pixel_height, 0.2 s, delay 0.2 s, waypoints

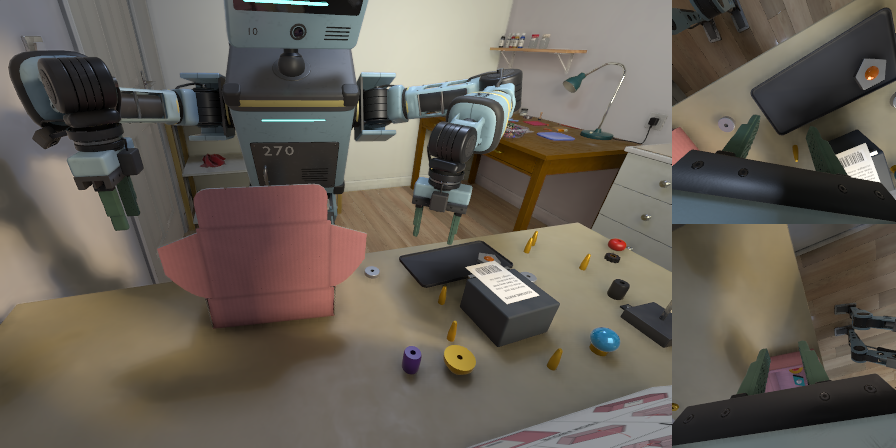R -355 266 488, 1 100 0, -16 0 99, 40. L 227 374 621, -1 100 -1, 91 1 -41, 65. Base. Camera 476, 1 49 87, 100 -2 0

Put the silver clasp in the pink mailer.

R125215210500500500500 L476233091501461499505 B500500500
